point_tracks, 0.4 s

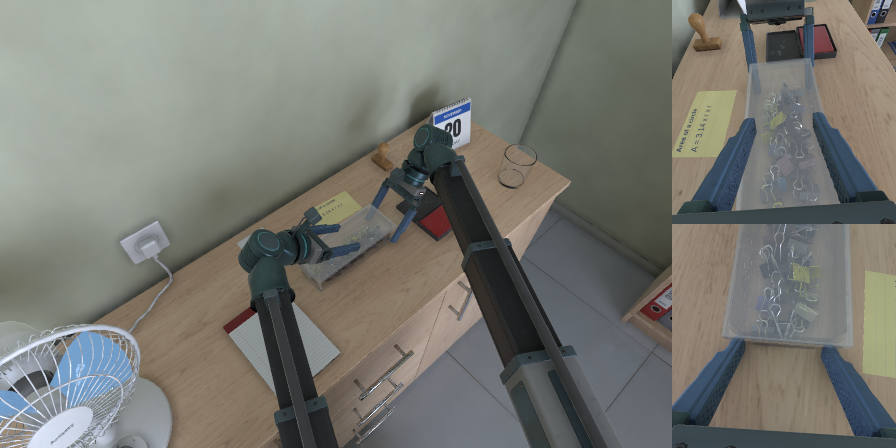R 113 7 1057, -43 80 43, -64 -60 48, 78. L 20 30 961, 66 -9 75, 64 60 -49, 58. Camera 858, -2 -61 -79
0: (405.4, 185.0, 1.006)
1: (395.2, 238.1, 1.034)
2: (367.6, 214.1, 1.081)
10: (305.7, 243.3, 0.871)
11: (355.3, 247.5, 0.942)
12: (332.7, 226.1, 0.980)

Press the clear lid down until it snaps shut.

0: (405.7, 184.9, 1.007)
1: (394.3, 237.2, 1.035)
2: (368.6, 214.8, 1.079)
10: (306.5, 244.2, 0.875)
11: (354.9, 249.7, 0.948)
12: (332.4, 228.3, 0.986)
